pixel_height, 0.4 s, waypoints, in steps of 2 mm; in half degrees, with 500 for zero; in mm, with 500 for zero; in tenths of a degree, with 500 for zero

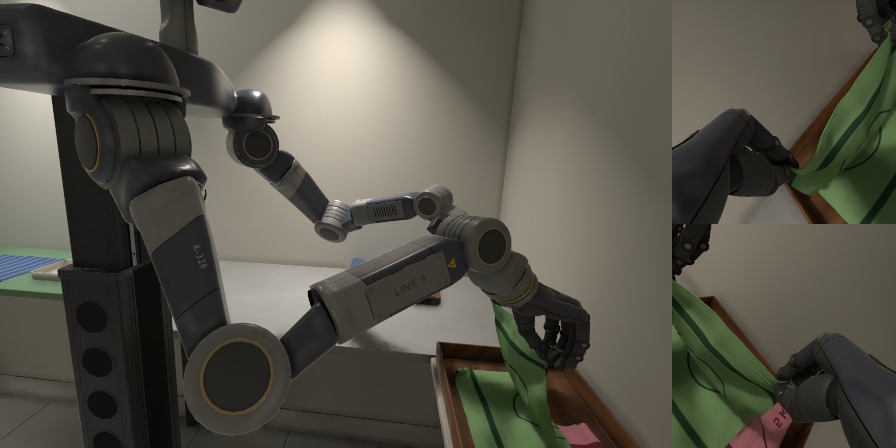R 309 294 497, 19 98 5, 94 -20 27, 0, tips 16 49 121, 21 58 127, 4 49 123, -13 48 122, -28 50 109. L 336 297 710, 17 98 -10, -85 19 49, 0, tips 12 -44 124, 22 -48 125, 5 -51 127, -13 -47 121, -28 -49 109. Base. Camera 1259, 0 21 98, 100 -2 0

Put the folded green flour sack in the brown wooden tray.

R537355481500500500500t504526485i498475489m501495498r500500500l500500500 L495299479500500500500t508464479i497520489m500514492r500500500l500500500 B500500500
